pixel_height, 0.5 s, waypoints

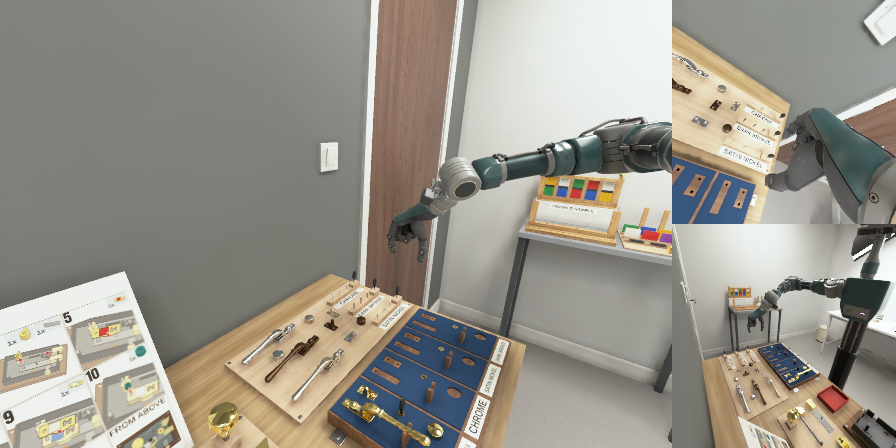R 179 297 708, 1 100 0, -73 1 68, 43, tips 15 5 125, 15 82 126, 6 43 75, -10 40 66, -21 39 60. Base. Camera 484, 0 30 95, 100 -1 0

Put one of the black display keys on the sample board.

R398271104500500501474t500518500i500483500m500500500r500500500l500500500
